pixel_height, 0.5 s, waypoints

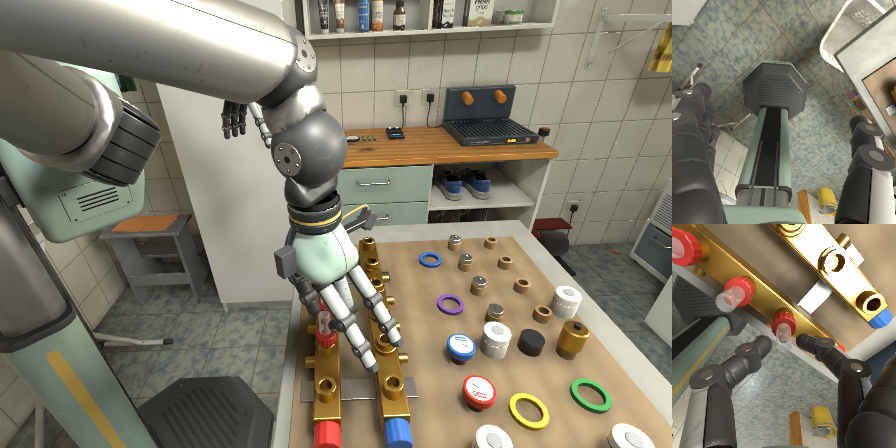R -32 346 335, 0 100 0, 71 0 -71, 23, tips 0 -21 144, 23 103 129, 0 19 146, -23 102 129. L -222 243 834, 0 100 0, 72 0 -70, 126, tips 0 76 145, 23 -74 147, 0 -74 147, -23 -74 147. Base. Camera 482, -2 52 85, 100 4 0

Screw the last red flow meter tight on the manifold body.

R323313136500505500488t500506500i500499501m500493500r500499501 L249135239 B501501500
